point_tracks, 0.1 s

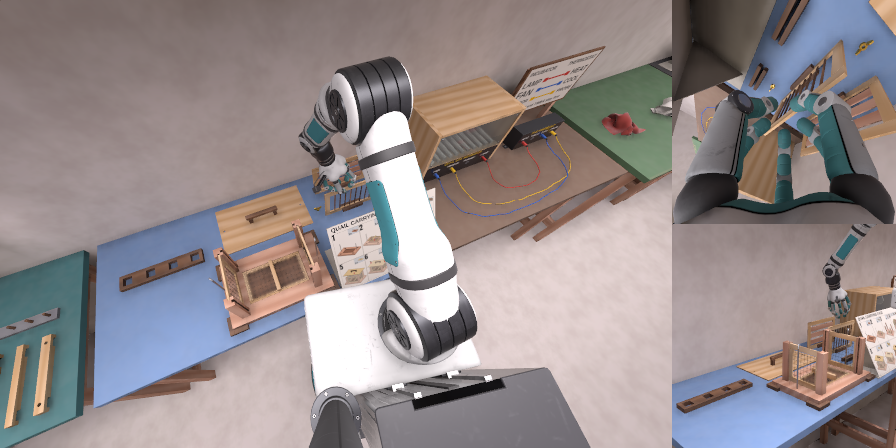R 26 -147 967, 36 42 83, -9 -88 47, 35, tips 0 -25 147, 24 -8 147, 15 20 147, -15 21 146, -25 -8 147. Base. Camera 1004, 0 -50 -87
0: (329.7, 164.0, 0.867)
1: (342.6, 189.5, 0.954)
2: (341.1, 177.7, 0.980)
3: (0.000, -0.025, 0.147)
4: (0.024, -0.008, 0.147)
5: (0.015, 0.020, 0.147)
6: (-0.015, 0.021, 0.146)
7: (-0.025, -0.008, 0.147)
base: (0.000, 0.000, 0.000)

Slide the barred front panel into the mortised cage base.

0: (335.9, 161.2, 0.892)
1: (350.8, 183.9, 0.980)
2: (346.6, 173.1, 1.007)
3: (0.000, -0.026, 0.147)
7: (-0.024, -0.008, 0.147)
